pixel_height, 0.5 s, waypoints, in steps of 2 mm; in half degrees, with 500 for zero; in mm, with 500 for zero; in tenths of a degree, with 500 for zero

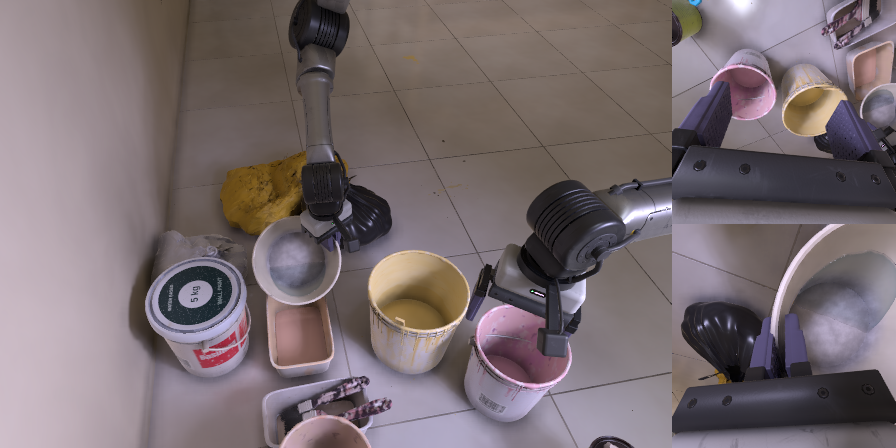R -17 744 681, 6 100 8, -76 9 -64, 7. L 231 534 345, -13 99 -5, -91 -10 41, 94. Base. Camera 953, 0 71 70, 100 0 0

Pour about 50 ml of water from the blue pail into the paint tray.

R329244105523500504493 L512320210 B500500500
